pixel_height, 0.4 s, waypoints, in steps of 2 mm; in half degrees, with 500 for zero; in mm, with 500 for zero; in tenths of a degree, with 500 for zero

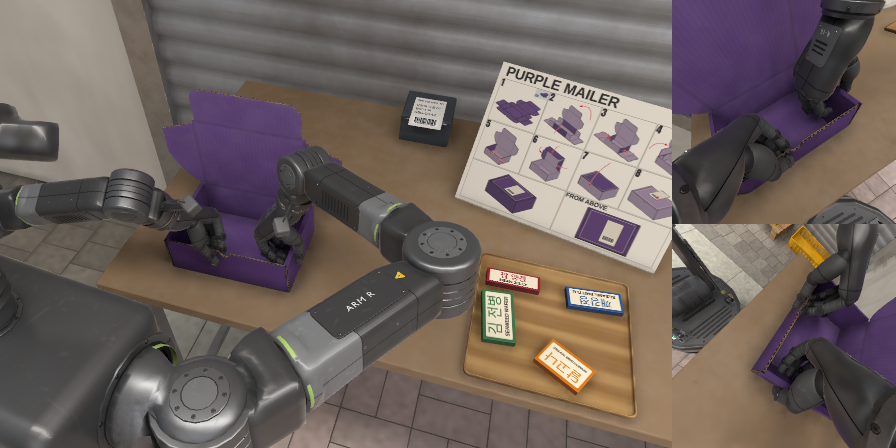R -83 819 665, 32 94 -8, -91 33 24, 20, tips 16 31 123, 21 65 124, 4 67 124, -12 64 121, -27 64 109. L -222 811 662, 23 93 -27, -41 -16 -90, 0, tips 16 -40 124, 21 -52 125, 4 -52 124, -12 -50 121, -28 -50 110. Base. Camera 1651, 0 74 68, 100 -1 0

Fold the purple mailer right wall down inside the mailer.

R290258415504500513483t502525490i499483495m500492498r500497499l499500500 L214258417499500502500t501464480i497525486m500504498r500502499l500500500 B500500500
